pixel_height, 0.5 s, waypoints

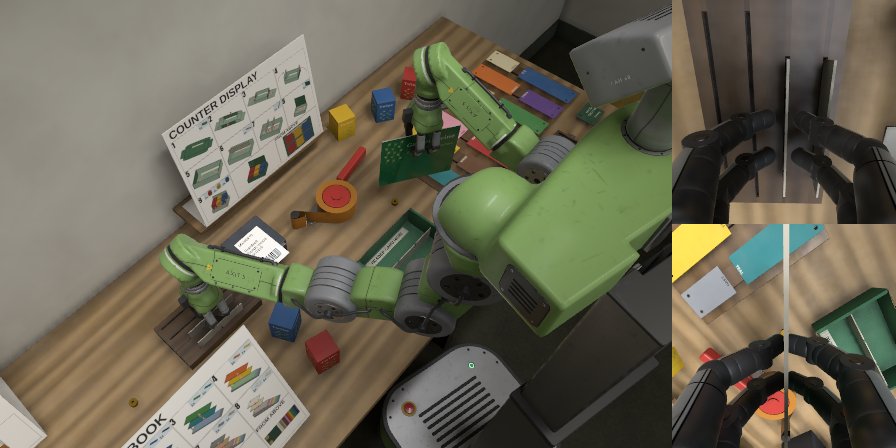R 192 1056 909, 0 100 0, 28 0 -96, 0, tips 18 -4 146, 18 7 145, -18 6 146, -18 -5 146. L -300 1214 551, 0 100 0, 74 0 -67, 14, tips 18 15 146, 18 -15 146, -18 -15 146, -18 14 146. Base. Camera 1272, -1 84 55, 100 1 0

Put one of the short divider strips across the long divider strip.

R418146217t500522487i500469479m500471482r500527484 L209313053500500500489t500494500i500507500m500506500r500496500 B500500500
